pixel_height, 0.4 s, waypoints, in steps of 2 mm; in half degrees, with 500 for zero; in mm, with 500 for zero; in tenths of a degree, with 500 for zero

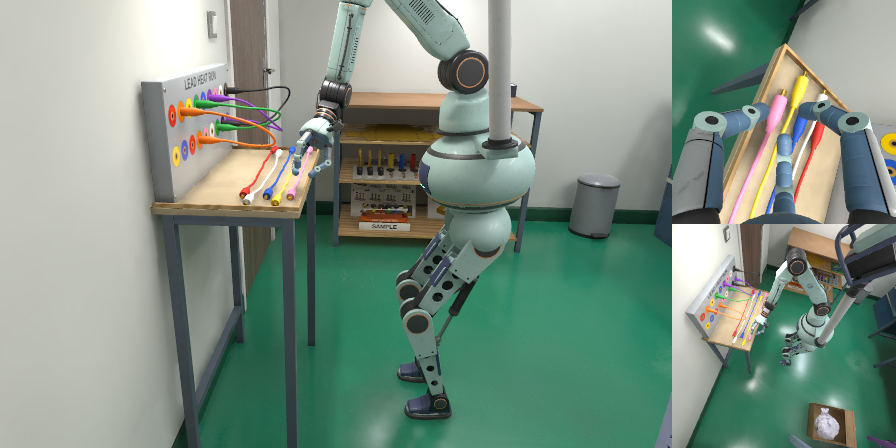R -83 352 1309, -34 70 -63, -93 -37 9, 37, tips 0 -26 146, 23 13 147, -23 14 147. Base. Camera 1245, 1 36 93, 100 -1 0

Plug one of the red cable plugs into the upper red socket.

R278176435496488499501i500500500m501500500 B500500500
